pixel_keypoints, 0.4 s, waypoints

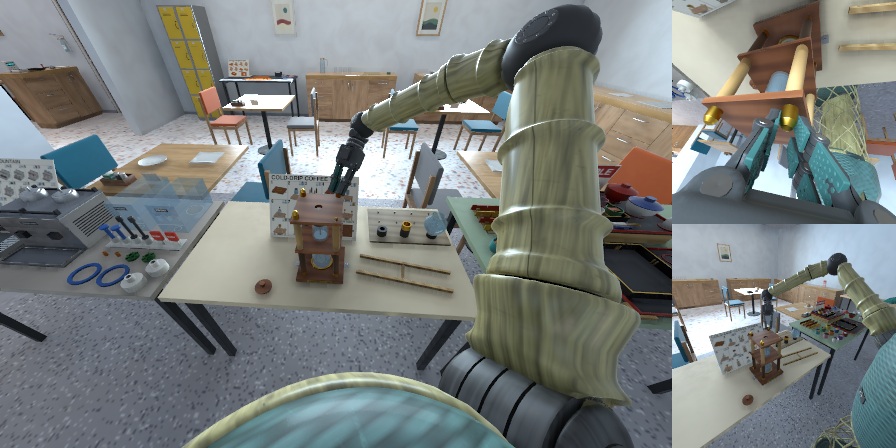R 6 -125 786, -37 92 8, 83 37 -42, 21. Base. Head -27 41. Camera 771, 0 -76 -66

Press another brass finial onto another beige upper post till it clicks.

R514400507498447501503450512 B500500500
